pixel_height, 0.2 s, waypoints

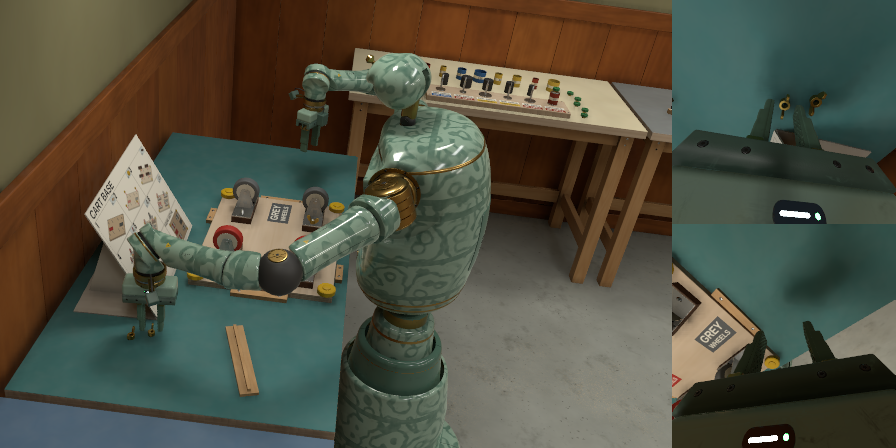R 24 916 2027, -1 100 0, 49 0 87, 52. L -290 1044 1265, 1 100 0, -100 1 -4, 28. Base. Camera 1073, 6 50 86, 99 -12 0

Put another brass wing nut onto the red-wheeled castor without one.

R308144157 L151329012500502500500 B500500500
